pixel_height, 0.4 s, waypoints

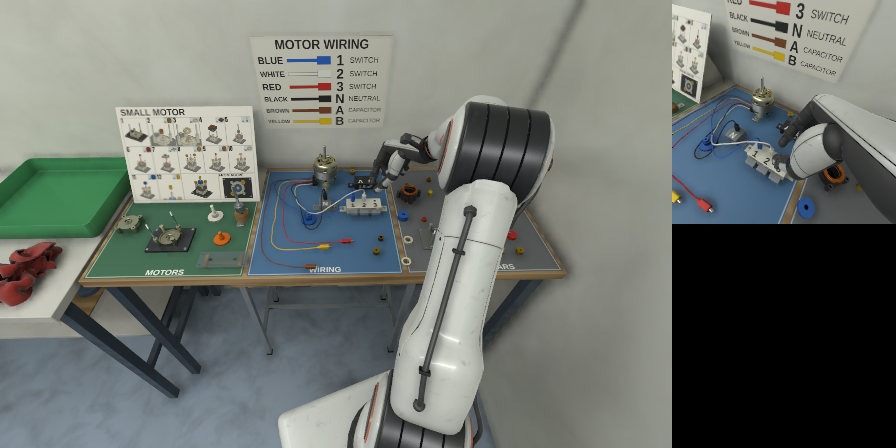R 122 607 740, -44 89 -11, -23 1 97, 5, tips 21 47 177, 22 85 178, 9 62 105, -14 57 94, -31 56 84. Base. Camera 717, 0 73 69, 100 0 0

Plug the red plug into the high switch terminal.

R368188128501502448500t500499500i500501500m500500500r500500500l500500500 B500500500
